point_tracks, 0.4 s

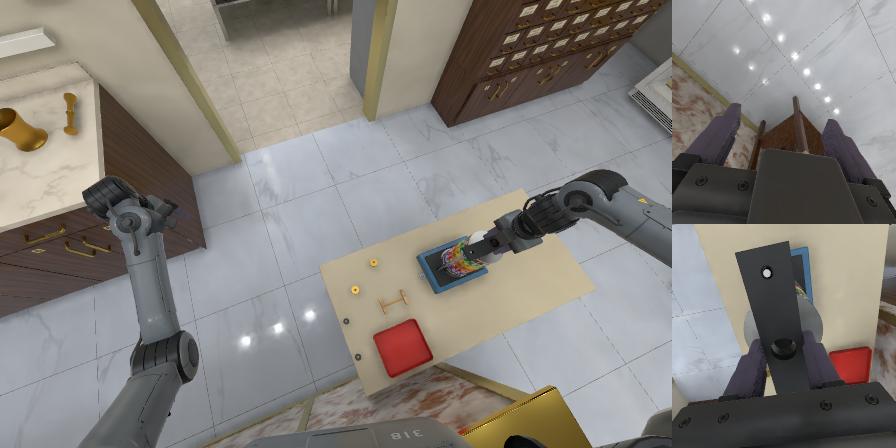R 454 54 728, 0 36 93, 37 87 -34, 41. L -465 19 723, 0 36 93, 49 -81 32, 94. Base. Camera 1012, 0 -36 -93
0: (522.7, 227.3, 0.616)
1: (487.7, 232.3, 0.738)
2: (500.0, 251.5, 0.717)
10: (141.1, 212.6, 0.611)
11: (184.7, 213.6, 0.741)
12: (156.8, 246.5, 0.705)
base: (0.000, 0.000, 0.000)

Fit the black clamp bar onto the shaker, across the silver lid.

0: (519.9, 228.6, 0.625)
1: (487.3, 235.8, 0.744)
2: (496.4, 249.9, 0.729)
10: (141.0, 212.6, 0.611)
11: (184.7, 213.6, 0.741)
12: (156.8, 246.5, 0.705)
